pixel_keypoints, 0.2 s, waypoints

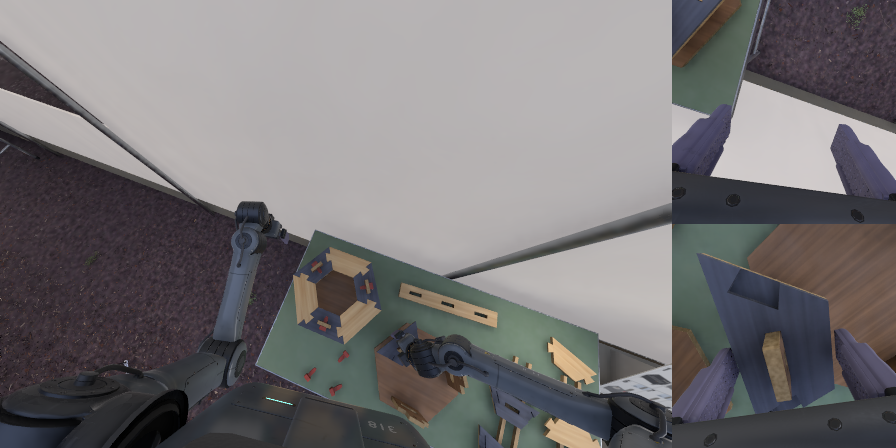R 238 430 782, 0 36 93, 56 78 -30, 90. L -230 47 813, 0 36 93, -98 -18 7, 94. Base. Camera 1788, 0 -36 -93

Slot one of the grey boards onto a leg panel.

R578691500556658502578706498 B500500500
